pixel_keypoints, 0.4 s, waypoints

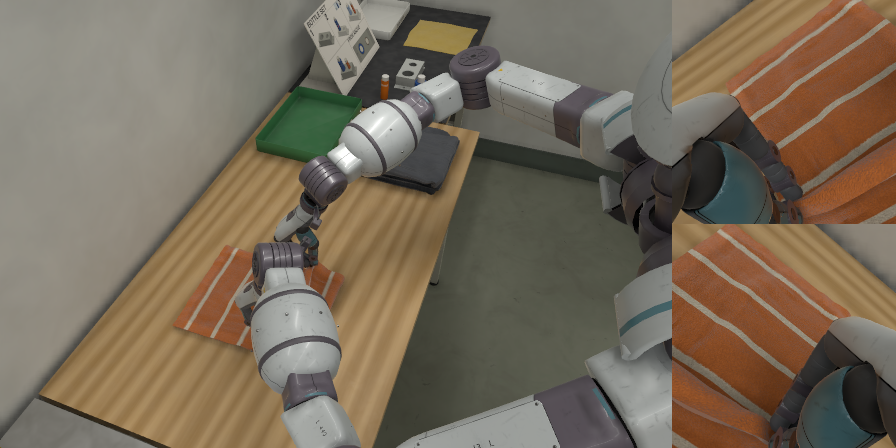R -72 89 1408, 30 74 61, -92 6 39, 0, tips 19 43 154, 26 62 155, 6 62 154. L -137 226 1268, 30 76 58, 88 3 -48, 0, tips 22 -44 154, 31 -65 156, 5 -62 155. Base. Camera 1136, 0 -71 -70

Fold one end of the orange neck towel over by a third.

R440505519466557514455558517t505528490i503482492m501492496 L404598521431653517424652518t502471489i498517492m501509495
